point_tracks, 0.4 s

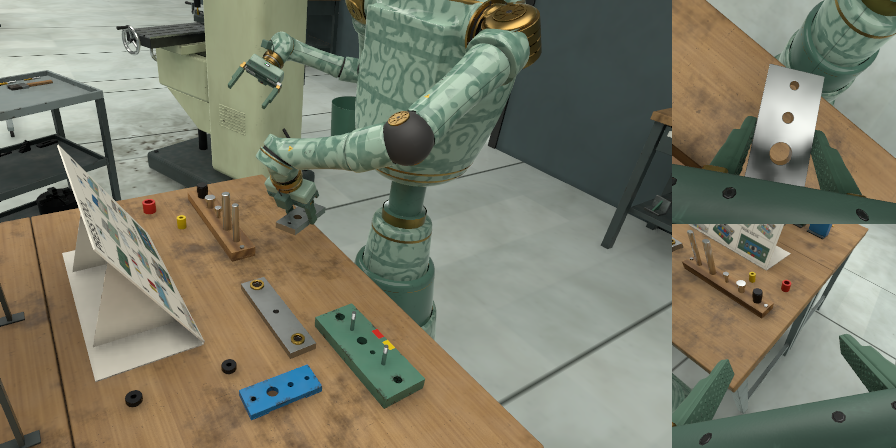R -269 -397 1491, -49 81 -31, -85 -52 0, 110. L -84 -23 1171, 17 57 81, 86 32 -40, 56. Base. Camera 699, 8 -85 -52
0: (268.2, 65.3, 1.528)
1: (265.3, 104.2, 1.491)
2: (229.0, 82.2, 1.491)
10: (287.9, 181.5, 1.075)
11: (313.3, 218.3, 1.156)
12: (287.2, 208.4, 1.187)
base: (0.000, 0.000, 0.000)

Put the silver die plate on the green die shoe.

0: (268.2, 65.3, 1.529)
1: (265.3, 104.2, 1.491)
2: (229.0, 82.2, 1.492)
10: (288.3, 182.2, 1.049)
11: (314.5, 221.2, 1.124)
12: (294.1, 210.6, 1.159)
